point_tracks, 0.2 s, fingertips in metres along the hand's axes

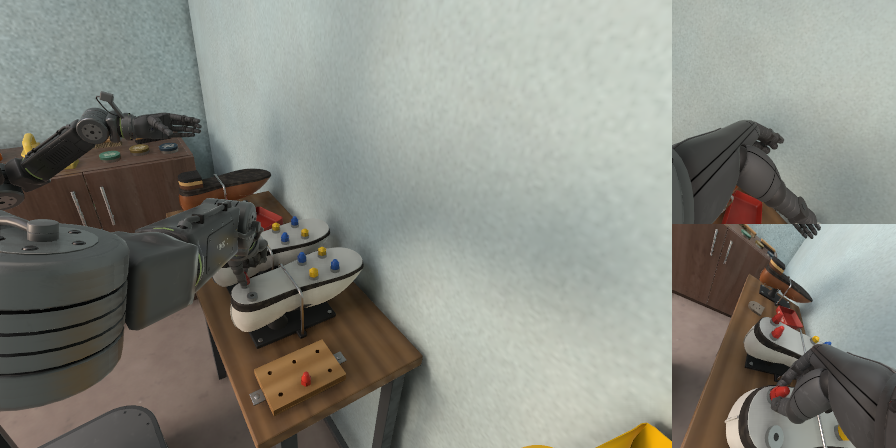R -173 101 692, -3 86 51, -3 -51 86, 3, tips 11 28 104, 14 50 105, 6 36 54, -8 34 49, -18 34 44. L -378 -240 913, 92 29 -24, -36 46 -81, 81, tips 13 10 103, 18 -89 104, 3 -89 105, -11 -90 102, -24 -88 86. Base. Camera 592, 3 -85 -53
0: (235.7, 221.7, 0.631)
1: (241.6, 280.6, 0.683)
2: (243.8, 272.9, 0.702)
3 thumb: (0.011, 0.028, 0.104)
4 index: (0.014, 0.050, 0.105)
5 middle: (0.006, 0.036, 0.054)
6 ring: (-0.008, 0.034, 0.049)
7 little: (-0.018, 0.034, 0.044)
10: (143.8, 115.6, 0.942)
11: (167.6, 131.6, 0.872)
12: (195.9, 121.4, 0.954)
13 thumb: (0.013, 0.010, 0.103)
14 index: (0.018, -0.089, 0.104)
15 middle: (0.003, -0.089, 0.105)
16 ring: (-0.011, -0.090, 0.102)
17 little: (-0.024, -0.088, 0.086)
base: (0.000, 0.000, 0.000)

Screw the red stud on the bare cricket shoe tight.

0: (235.7, 222.8, 0.630)
1: (239.2, 280.1, 0.685)
2: (246.3, 274.2, 0.700)
3 thumb: (0.018, 0.055, 0.091)
4 index: (0.019, 0.023, 0.090)
5 middle: (0.006, 0.037, 0.053)
6 ring: (-0.008, 0.035, 0.047)
7 little: (-0.018, 0.035, 0.043)
10: (143.9, 115.5, 0.941)
11: (167.8, 131.6, 0.871)
12: (196.1, 121.3, 0.953)
